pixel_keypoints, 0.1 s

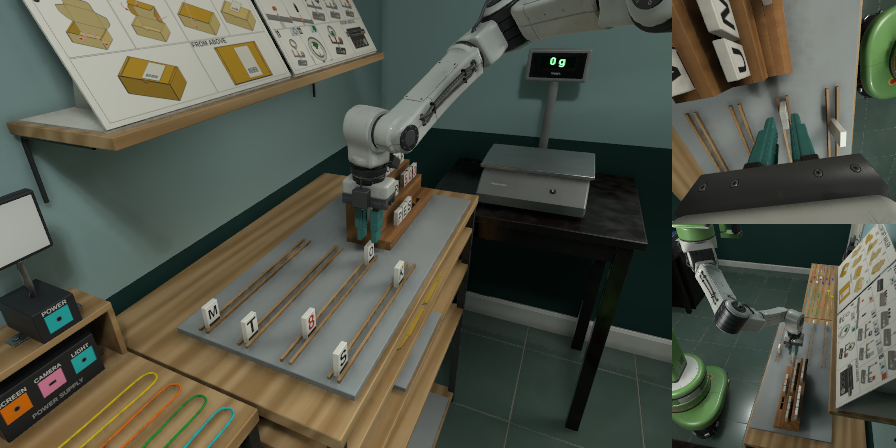R 68 20 913, 4 89 46, 89 18 -43, 21. Base. Camera 520, -4 -89 -46

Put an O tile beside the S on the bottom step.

R531434499523511499541517499 B500500500
